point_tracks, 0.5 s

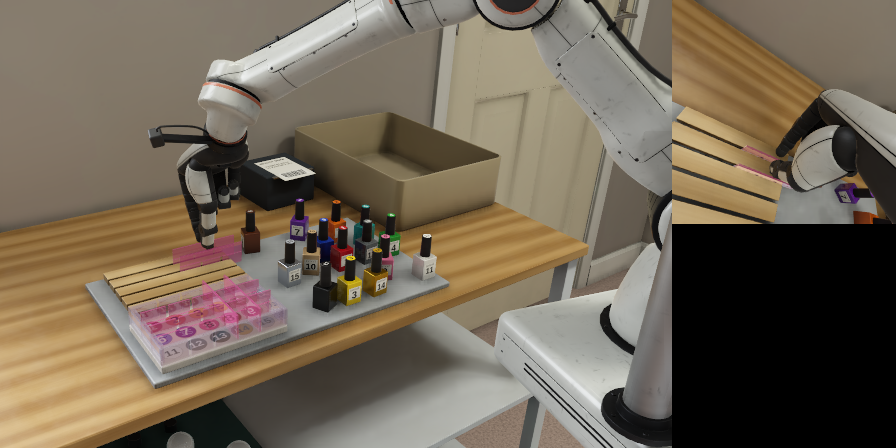R -223 18 1184, 1 94 35, -45 -31 84, 0, tips 22 52 177, 23 81 178, 8 62 105, -14 57 94, -31 55 84. Camera 593, 4 -90 -43
0: (198.3, 165.2, 1.143)
1: (205.3, 235.6, 1.176)
2: (201.8, 231.8, 1.193)
3: (0.022, 0.052, 0.177)
4: (0.023, 0.081, 0.178)
5: (0.008, 0.062, 0.105)
6: (-0.014, 0.057, 0.094)
7: (-0.031, 0.055, 0.084)

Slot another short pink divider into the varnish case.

0: (198.4, 168.7, 1.145)
1: (205.4, 238.8, 1.179)
2: (201.9, 235.0, 1.195)
3: (0.022, 0.056, 0.177)
4: (0.023, 0.077, 0.178)
5: (0.008, 0.061, 0.105)
6: (-0.014, 0.057, 0.093)
7: (-0.030, 0.055, 0.084)
